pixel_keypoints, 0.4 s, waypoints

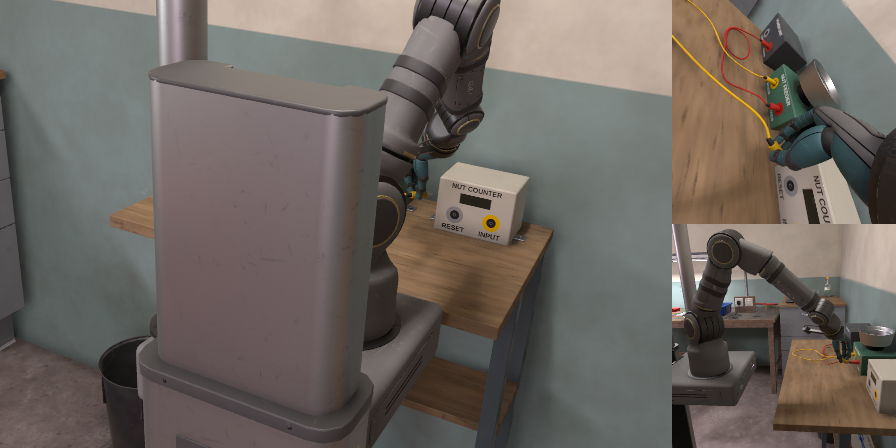R 147 -59 1360, 1 88 47, -38 -43 82, 8, tips 13 30 105, 18 51 106, 3 50 105. Base. Camera 1381, 7 -91 -40

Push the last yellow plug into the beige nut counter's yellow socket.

R640404481633496490624490481t502512496i499491497m500496498 B500500500
